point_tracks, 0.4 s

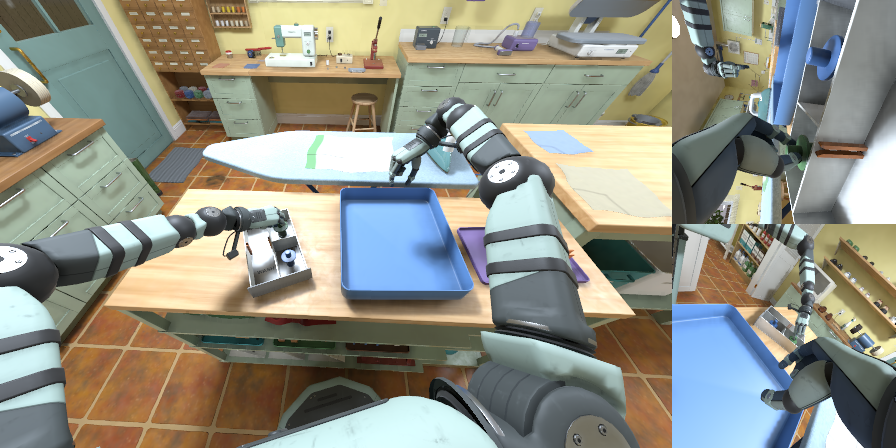R 179 -116 624, -8 79 61, -96 10 -25, 22, tips 12 15 104, 13 63 106, 5 37 63, -8 33 56. L -179 -2 690, 12 13 98, -94 33 7, 1, tips 15 -31 104, 19 -53 108, 5 -37 63, -8 -34 56. Base. Head -14 49. Camera 1405, 0 -65 -76
0: (411.6, 137.5, 0.550)
1: (405.9, 181.0, 0.629)
2: (392.4, 181.8, 0.618)
3: (0.012, 0.015, 0.104)
4: (0.013, 0.063, 0.106)
5: (0.005, 0.037, 0.063)
6: (-0.008, 0.033, 0.056)
10: (259.2, 215.9, 0.572)
11: (273.6, 223.4, 0.690)
12: (279.9, 221.1, 0.689)
13: (0.015, -0.031, 0.104)
14: (0.019, -0.053, 0.108)
15: (0.005, -0.037, 0.063)
16: (-0.008, -0.034, 0.056)
base: (0.000, 0.000, 0.000)
head: (-0.244, 0.856)

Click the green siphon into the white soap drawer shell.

0: (411.8, 137.5, 0.549)
1: (406.0, 181.1, 0.628)
2: (392.5, 181.9, 0.618)
3: (0.013, 0.016, 0.105)
4: (0.013, 0.063, 0.105)
5: (0.005, 0.037, 0.062)
10: (259.4, 219.1, 0.579)
11: (273.8, 225.9, 0.697)
12: (279.8, 223.8, 0.696)
13: (0.019, -0.029, 0.106)
14: (0.018, -0.041, 0.104)
15: (0.005, -0.037, 0.062)
16: (-0.008, -0.034, 0.055)
head: (-0.242, 0.855)
